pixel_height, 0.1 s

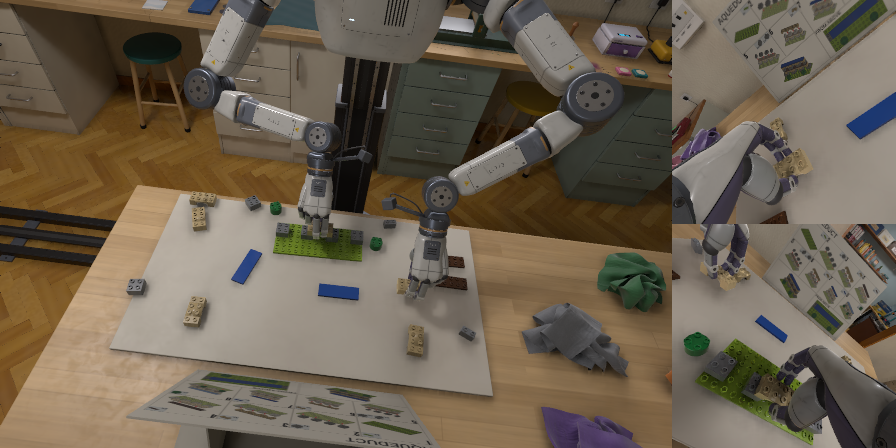R 31 791 629, 0 100 -1, -8 -1 -100, 33, tips 15 21 124, 23 69 125, 7 69 125, -10 44 56, -20 38 54. L 244 786 469, 0 100 0, 8 0 100, 26, tips 16 -26 124, 24 -67 125, 7 -67 125, -10 -43 56, -22 -42 51. Base. Camera 851, 7 78 63, 100 -9 0

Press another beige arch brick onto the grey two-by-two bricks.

R315220078500492500525t500489500i500514500m500513500r500498505l500500503 L397269069500499500485t503472490i498515495m499514495r500500500l501501501 B500500500
